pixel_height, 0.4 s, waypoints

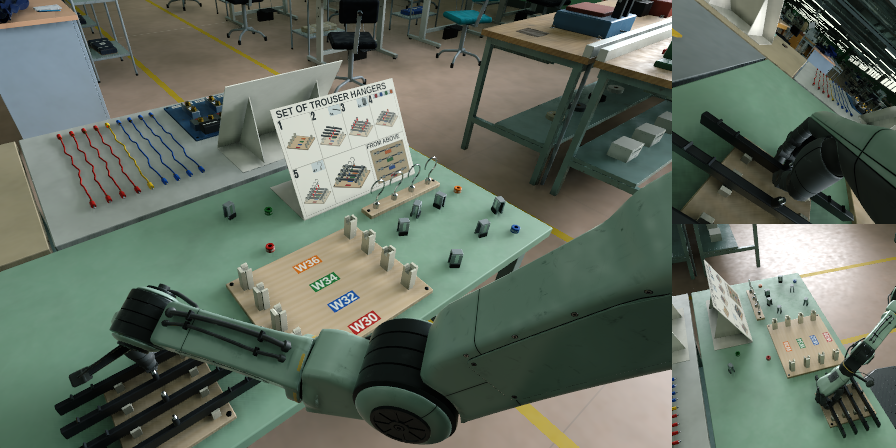R -327 670 420, 0 100 -1, -60 0 80, 4, tips 20 43 148, 30 67 149, 9 67 150, -13 49 75. Base. Camera 709, 1 63 77, 100 -2 0

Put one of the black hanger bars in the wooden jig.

R145355050500500500496t502522492i498488495m498488495r500501496 B500500500
